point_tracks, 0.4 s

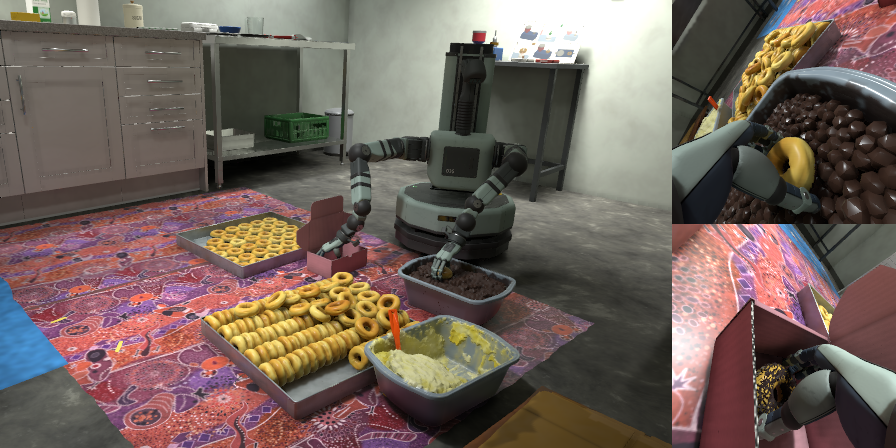R -26 165 2078, -4 95 32, -100 -2 -7, 77, tips 13 -6 105, 18 85 105, 3 84 106, -11 84 102. L 372 177 1844, -5 95 32, 72 -19 66, 65, tips 12 2 105, 17 -75 105, 3 -76 105, -11 -72 102. Base. Camera 834, 4 -95 -31
0: (329.6, 236.0, 2.040)
1: (340.5, 264.4, 2.082)
2: (316.2, 264.0, 2.074)
3: (0.013, -0.006, 0.105)
4: (0.018, 0.085, 0.105)
5: (0.003, 0.084, 0.106)
6: (-0.011, 0.084, 0.102)
10: (443.9, 241.2, 1.805)
11: (447.0, 269.9, 1.872)
12: (432.9, 275.9, 1.816)
13: (0.012, 0.002, 0.105)
14: (0.017, -0.075, 0.105)
15: (0.003, -0.076, 0.105)
16: (-0.011, -0.072, 0.102)
base: (0.000, 0.000, 0.000)

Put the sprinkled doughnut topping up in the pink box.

0: (331.3, 215.4, 2.011)
1: (342.6, 244.7, 2.053)
2: (317.3, 244.2, 2.045)
3: (0.013, -0.006, 0.104)
4: (0.018, 0.086, 0.105)
5: (0.003, 0.086, 0.106)
6: (-0.011, 0.086, 0.102)
10: (445.2, 227.8, 1.789)
11: (447.8, 257.4, 1.854)
12: (434.5, 262.7, 1.801)
13: (0.013, -0.001, 0.105)
14: (0.017, -0.073, 0.105)
15: (0.003, -0.074, 0.105)
16: (-0.011, -0.070, 0.102)
